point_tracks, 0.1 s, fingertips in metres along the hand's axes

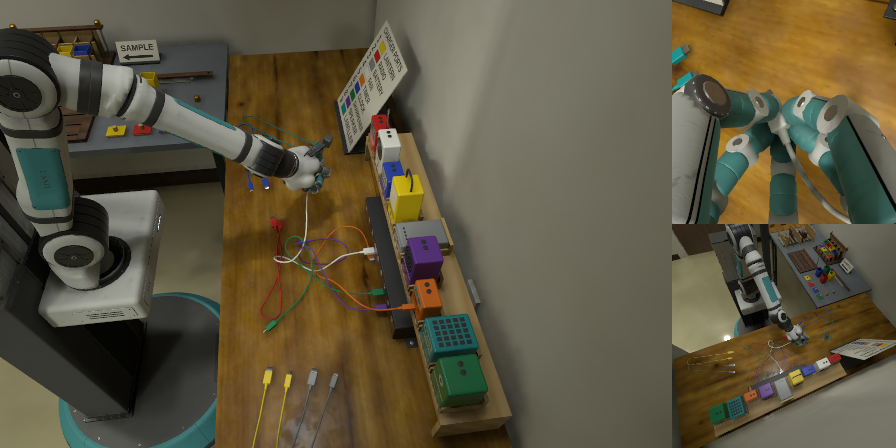R -45 -124 1126, 41 5 91, -33 94 9, 9, tips 0 -19 144, 12 -4 147, 7 7 145, -5 6 146, -12 -3 147. Base. Camera 906, 1 -63 -78
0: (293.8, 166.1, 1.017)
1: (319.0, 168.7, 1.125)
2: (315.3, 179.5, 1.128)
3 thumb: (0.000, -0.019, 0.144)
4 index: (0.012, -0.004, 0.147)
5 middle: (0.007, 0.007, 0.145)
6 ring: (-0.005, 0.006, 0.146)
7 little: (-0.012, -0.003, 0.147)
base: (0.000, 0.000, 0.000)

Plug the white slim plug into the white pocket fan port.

0: (289.9, 161.6, 1.017)
1: (321.0, 165.8, 1.117)
2: (317.8, 173.1, 1.121)
3 thumb: (0.000, -0.018, 0.143)
4 index: (-0.002, 0.003, 0.138)
5 middle: (0.000, 0.000, 0.140)
6 ring: (0.003, -0.003, 0.138)
7 little: (0.002, 0.002, 0.138)
